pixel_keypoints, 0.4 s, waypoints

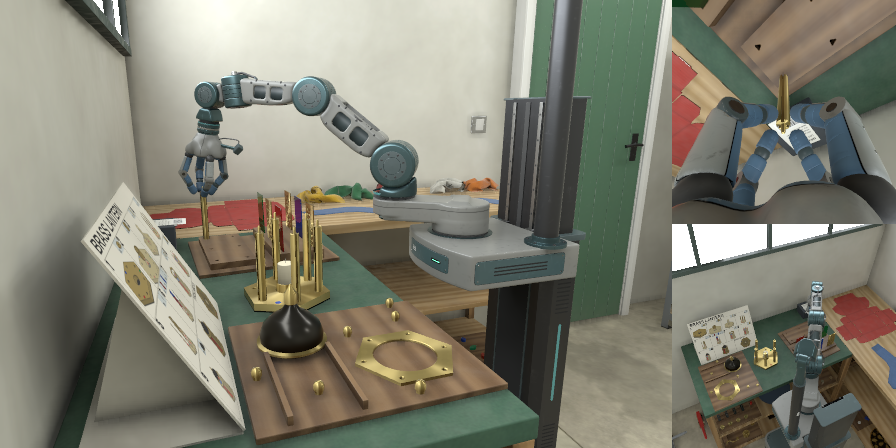R -379 -100 1354, -18 94 29, -87 -1 -50, 27, tips 0 -23 157, 24 0 158, 0 23 157, -23 0 157. Base. Camera 394, -1 -97 -24

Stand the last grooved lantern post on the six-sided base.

R372398506374460503361460506t500505500i494500500m500493500r508500500 B500500500
